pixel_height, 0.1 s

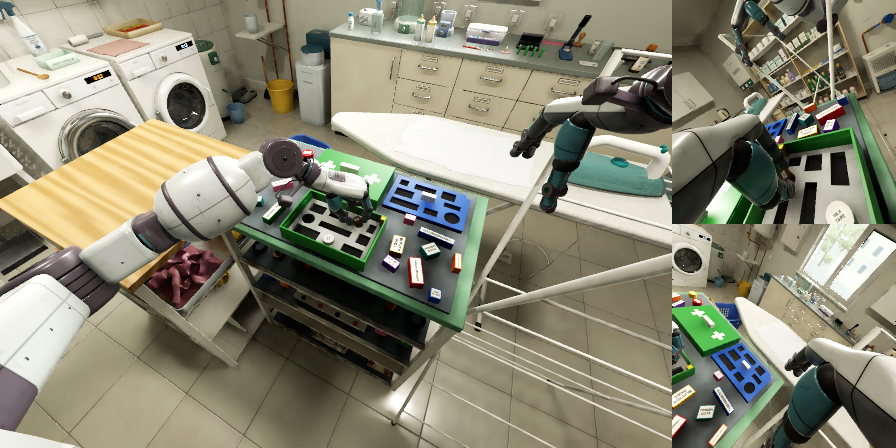R 348 298 367, 0 100 0, 14 0 99, 119, tips 21 -14 152, 30 130 154, 6 130 155. L 54 521 459, 27 96 1, -96 27 -5, 7, tips 22 -39 153, 24 -76 155, 9 -55 80. Camera 575, 0 77 64, 100 0 0

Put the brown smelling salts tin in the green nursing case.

R534172277 L356217052499500508493t501495499i501505499m500500502
